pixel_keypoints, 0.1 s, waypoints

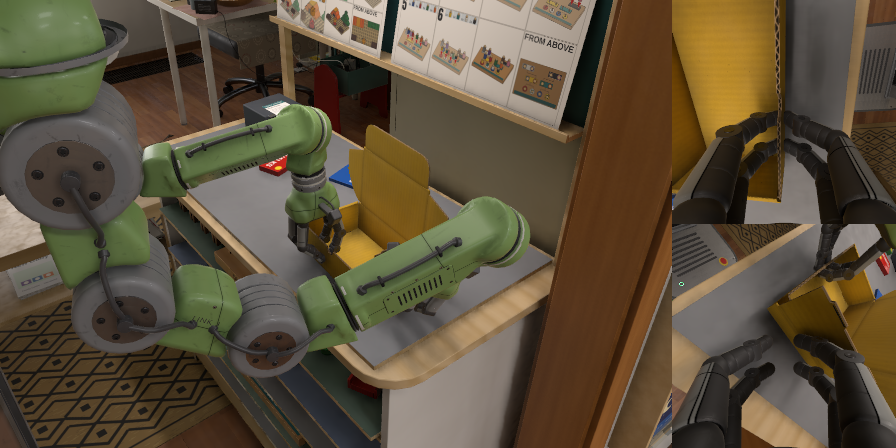R 119 102 983, -31 36 88, 11 -90 41, 22, tips 18 -19 147, 18 19 146, -18 19 146, -18 -19 146. L -33 51 1124, 9 81 59, -86 36 -36, 0, tips 19 4 145, 18 -8 146, -18 -7 146, -18 5 145. Base. Camera 718, -2 -83 -56

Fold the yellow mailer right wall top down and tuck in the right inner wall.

R603553512570602514566561510t500501500i500501500m500500500r500500500 L475459500477542500486536500t499472481i500542466m500541469r500463472 B500500500
